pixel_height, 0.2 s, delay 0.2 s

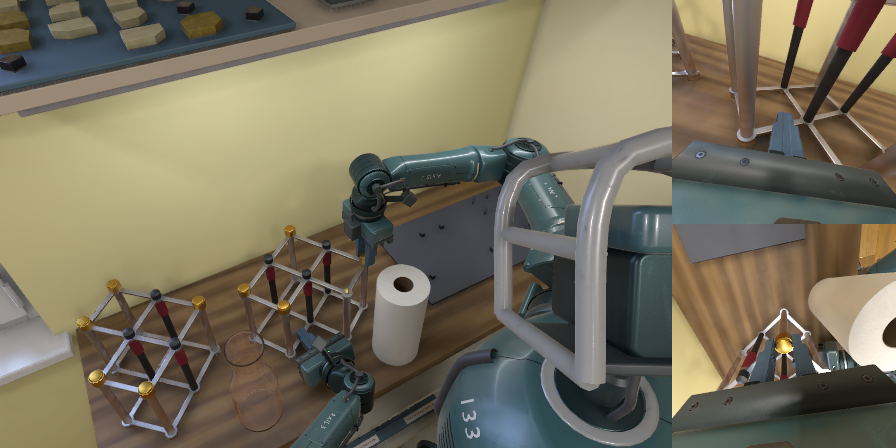R 53 721 666, 0 100 0, 52 0 -85, 23. L -82 880 579, -55 29 79, 82 -1 57, 0. Base. Camera 906, -1 69 73, 100 1 0

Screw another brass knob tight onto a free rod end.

R364254186500500500513 L301337017497500498500 B500500500
